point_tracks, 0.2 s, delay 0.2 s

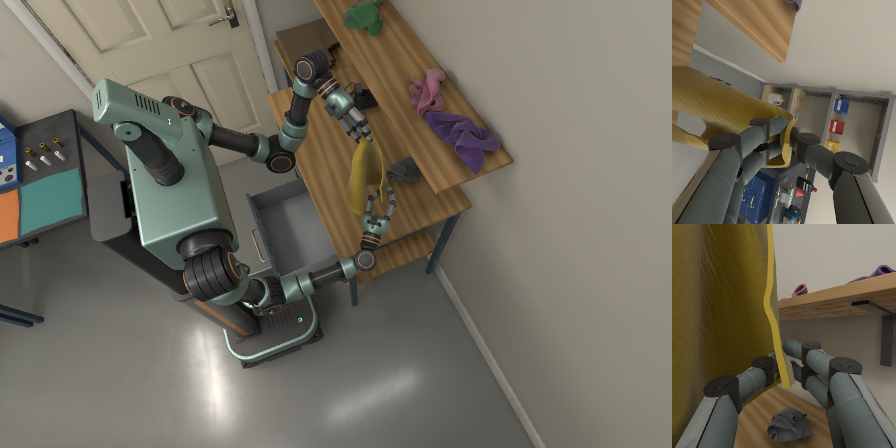R 159 -107 1236, 30 -94 13, 93 26 -25, 0, tips 0 -7 147, 12 7 148, -12 6 147. L 83 -236 1054, 63 76 18, 30 -2 -95, 0, tips 0 9 146, 12 -4 147, -12 -4 147. Base. Camera 2148, -6 -44 -90
0: (373.9, 225.0, 1.220)
1: (381.6, 188.8, 1.239)
2: (387.6, 190.3, 1.234)
3: (0.000, -0.007, 0.147)
4: (0.012, 0.007, 0.148)
5: (-0.012, 0.006, 0.147)
10: (338.0, 100.7, 1.033)
11: (366.7, 135.7, 1.045)
12: (364.0, 137.4, 1.064)
13: (0.000, 0.009, 0.146)
14: (0.012, -0.004, 0.147)
15: (-0.012, -0.004, 0.147)
base: (0.000, 0.000, 0.000)

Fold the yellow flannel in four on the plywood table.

0: (373.7, 224.4, 1.220)
1: (381.4, 188.3, 1.239)
2: (387.4, 189.8, 1.234)
3: (0.000, 0.019, 0.132)
4: (0.012, -0.015, 0.137)
5: (-0.012, -0.013, 0.138)
10: (337.9, 100.7, 1.033)
11: (366.7, 135.6, 1.045)
12: (364.0, 137.3, 1.064)
13: (0.000, -0.015, 0.133)
14: (0.012, 0.014, 0.137)
15: (-0.012, 0.015, 0.138)
